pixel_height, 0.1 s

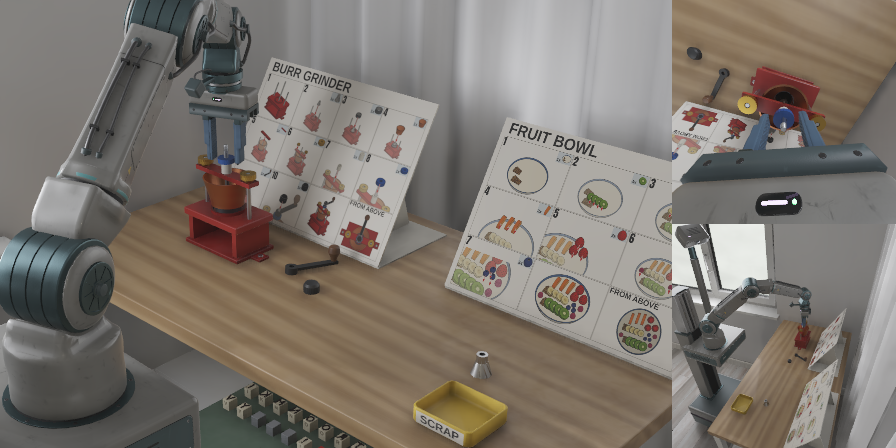R -189 681 1793, 0 100 0, -93 0 36, 42. Camera 858, 0 41 91, 100 -1 0

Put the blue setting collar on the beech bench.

R225153177500499500500
